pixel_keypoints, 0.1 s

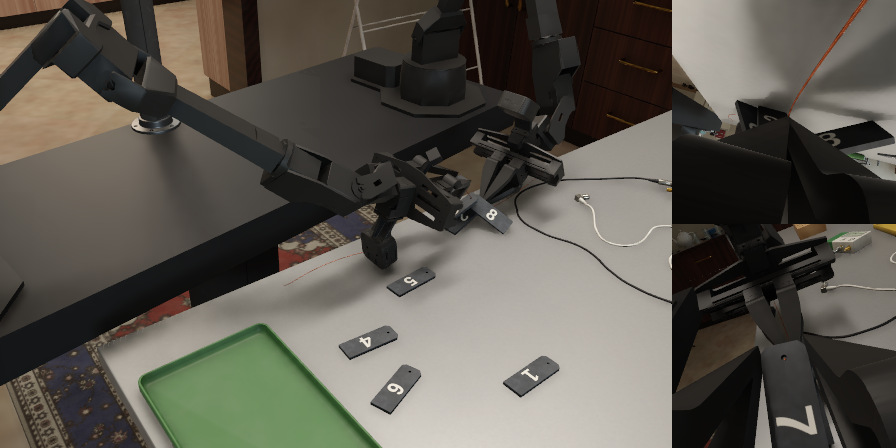R 171 -59 919, 76 -12 63, 60 50 -63, 24. L 223 -35 990, -62 76 -21, 69 40 -60, 0. Camera 535, 0 -84 -54

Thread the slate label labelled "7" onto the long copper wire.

R561448501611429498628445504 L689379500
